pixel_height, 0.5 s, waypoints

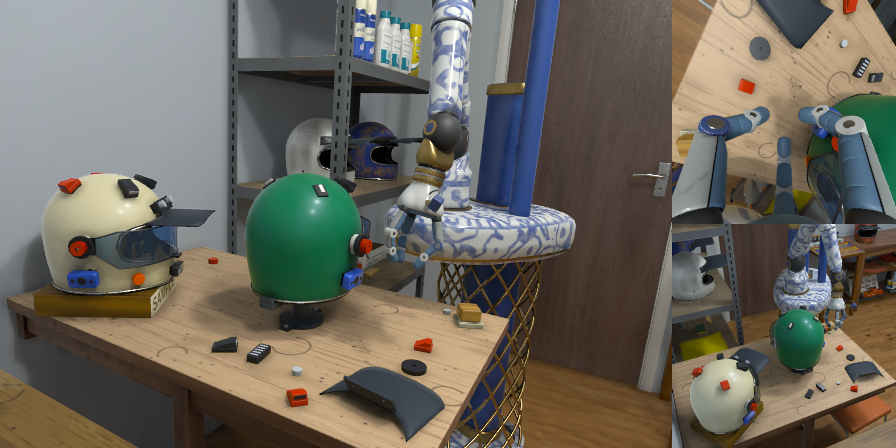R 146 249 877, -23 96 -15, -89 -15 44, 39, tips 0 -28 147, 24 14 146, -24 14 146. Base. Camera 429, 1 21 98, 100 -5 0

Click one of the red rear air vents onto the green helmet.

R421313071506488452501t500500500i500500500m500500500 B500500500
